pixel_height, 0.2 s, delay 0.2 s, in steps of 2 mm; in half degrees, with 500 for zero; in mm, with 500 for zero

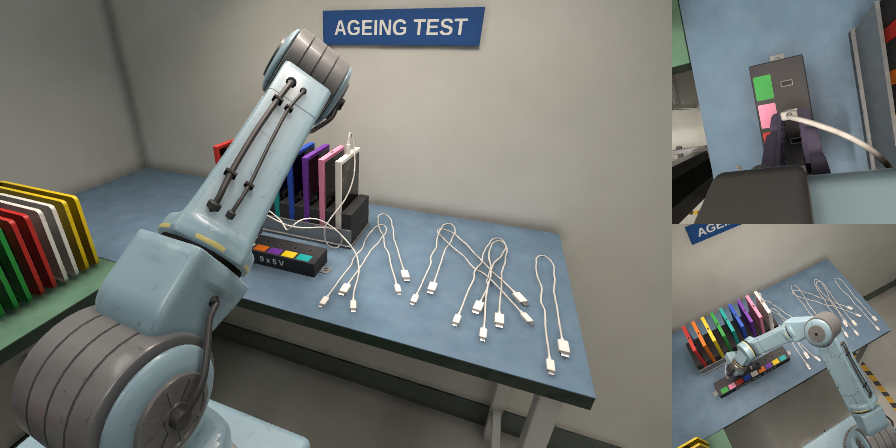R -284 403 813, -55 80 23, 38 0 92, 14. Camera 1271, 0 45 89, 100 0 0

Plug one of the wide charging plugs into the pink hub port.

R217224429500500500486
